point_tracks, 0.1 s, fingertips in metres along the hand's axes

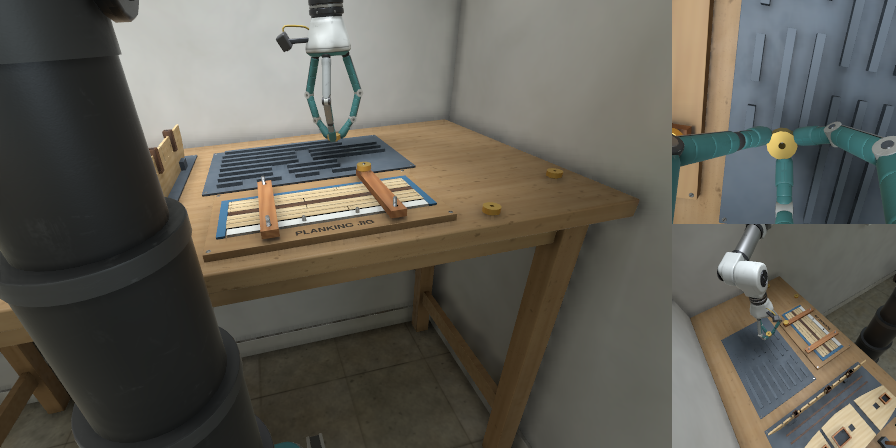R -4 -182 692, 6 87 49, 13 -50 86, 19, tips 0 -18 199, 13 7 199, -13 8 199. Base. Camera 1070, -6 -87 -49
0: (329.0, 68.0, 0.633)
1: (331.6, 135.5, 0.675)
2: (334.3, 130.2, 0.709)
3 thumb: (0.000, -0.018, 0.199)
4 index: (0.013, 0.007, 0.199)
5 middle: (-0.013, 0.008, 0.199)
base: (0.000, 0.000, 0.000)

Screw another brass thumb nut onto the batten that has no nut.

0: (301.0, 72.7, 0.586)
1: (309.1, 143.6, 0.634)
2: (305.5, 140.5, 0.654)
3 thumb: (0.000, -0.008, 0.195)
4 index: (0.000, -0.001, 0.193)
5 middle: (0.002, -0.001, 0.194)
